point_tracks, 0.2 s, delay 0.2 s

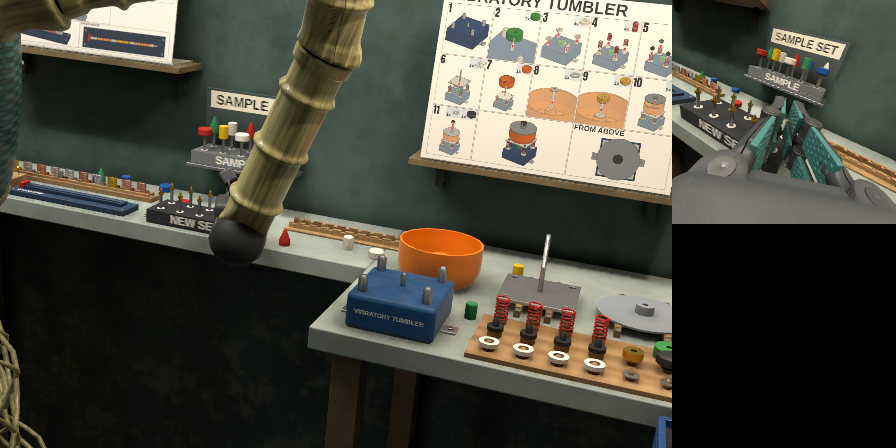R -169 -48 1583, -8 -30 95, 99 6 10, 9. Camera 520, 8 -95 -30
0: (238.3, 216.0, 1.469)
1: (231.9, 195.6, 1.581)
2: (248.1, 196.6, 1.584)

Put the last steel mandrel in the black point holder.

0: (238.4, 215.1, 1.464)
1: (227.7, 194.4, 1.576)
2: (252.4, 196.0, 1.580)
